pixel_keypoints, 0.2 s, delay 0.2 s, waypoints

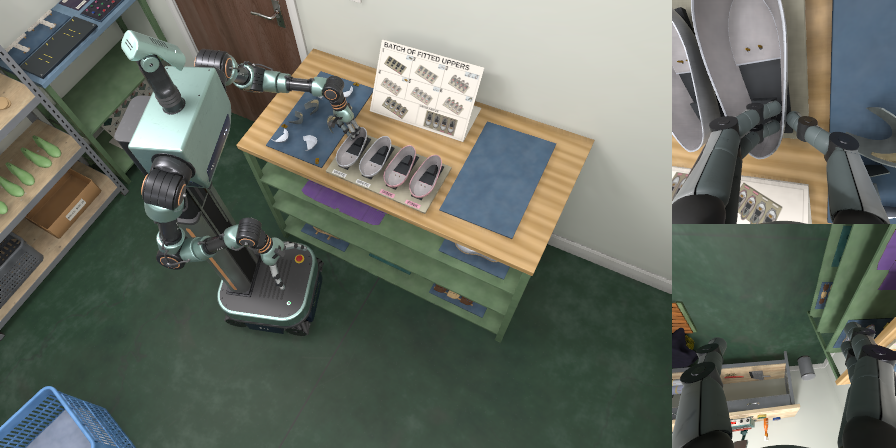R -149 141 1753, 48 49 72, 42 -86 30, 126, tips 0 -75 146, 12 74 147, -12 74 147. L 60 -361 2129, 30 61 74, -69 -39 60, 6, tips 0 11 145, 12 -11 146, -12 -12 145. Base. Camera 1726, -14 -49 -86

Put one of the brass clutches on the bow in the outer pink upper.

R434537500 L505332499511363501517367497t500505500i500496501m500497501 B500500500
